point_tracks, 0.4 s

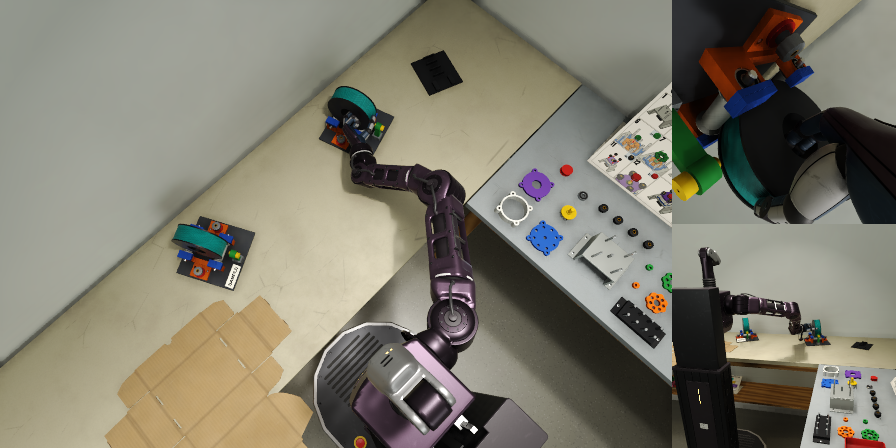R 82 -315 1340, 46 -86 21, -85 -36 38, 41, tips 13 12 105, 19 65 106, 6 65 105, -9 36 47, -18 35 43. Base. Camera 1305, -1 -29 -96
0: (344.3, 148.9, 1.315)
1: (372.3, 117.5, 1.329)
2: (354.0, 111.9, 1.352)
3: (0.013, 0.012, 0.105)
4: (0.019, 0.065, 0.106)
5: (0.006, 0.065, 0.105)
6: (-0.009, 0.036, 0.047)
7: (-0.018, 0.035, 0.043)
base: (0.000, 0.000, 0.000)

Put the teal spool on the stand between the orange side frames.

0: (344.4, 148.9, 1.316)
1: (375.4, 118.5, 1.325)
2: (351.1, 111.0, 1.356)
3: (0.013, 0.003, 0.105)
4: (0.019, 0.074, 0.106)
5: (0.005, 0.075, 0.105)
6: (-0.009, 0.034, 0.052)
7: (-0.017, 0.033, 0.047)
